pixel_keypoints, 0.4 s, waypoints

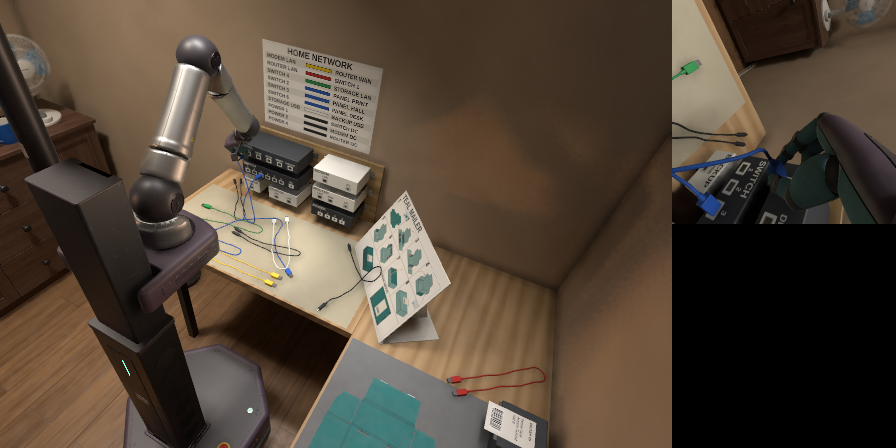R -360 -267 1468, 19 32 93, -93 -24 28, 3, tips 18 34 124, 17 59 125, 7 46 62, -10 43 56, -22 42 51. Base. Camera 997, 9 -76 -64

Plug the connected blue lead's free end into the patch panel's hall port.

R394370504409396504406394502t502525490i503476489m500500500r500500500l500500500 B500500500
